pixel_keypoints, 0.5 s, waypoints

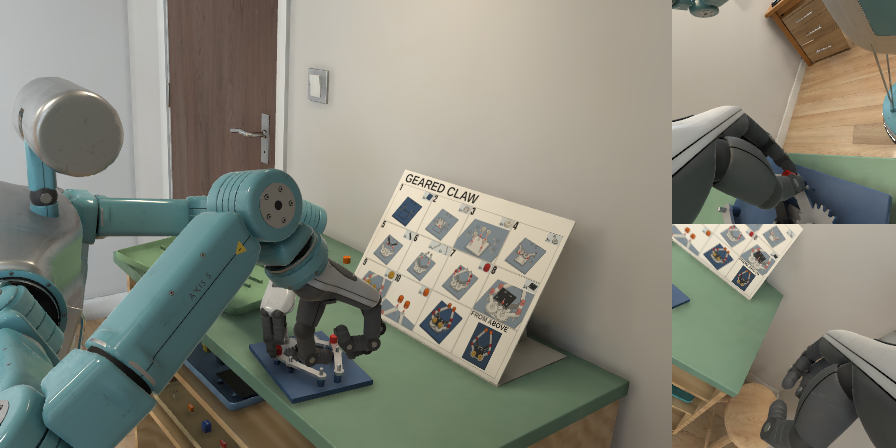R 4 154 734, -4 95 30, 90 -10 43, 8, tips 18 30 107, 18 63 108, 6 43 74. L -100 205 1108, -4 95 30, 16 -29 94, 0, tips 17 -37 124, 17 -56 125, 6 -45 63. Base. Camera 574, 5 -95 -30

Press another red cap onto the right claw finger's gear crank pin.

R507555500t500499500i500500500m500500500 L442583500442677502438688498t500500500i499499500m500500500 B500500500
